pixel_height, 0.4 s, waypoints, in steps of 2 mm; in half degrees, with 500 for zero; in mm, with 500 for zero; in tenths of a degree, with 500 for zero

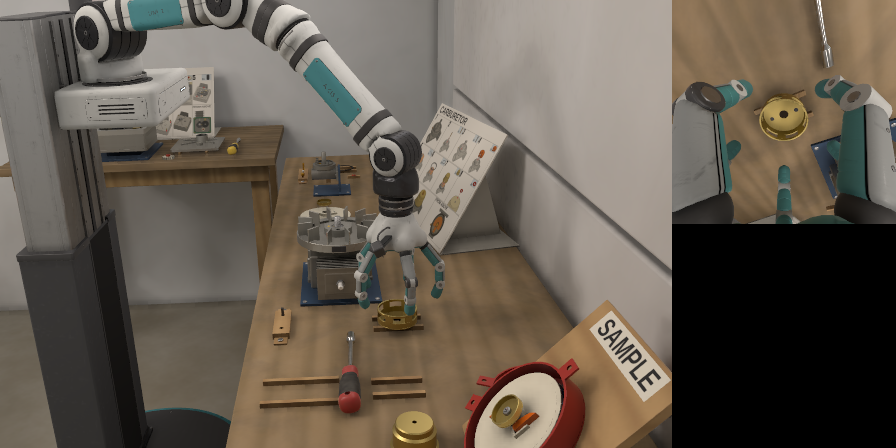R 88 537 1132, 0 100 0, -24 0 97, 121, tips 0 -68 146, 64 -21 147, 40 55 147, -40 56 147, -65 -21 147. Base. Camera 1446, -1 34 94, 100 4 0

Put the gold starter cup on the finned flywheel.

R396304440500500500470t500512500i483506500m489485500r510486500l517506500 B500500500
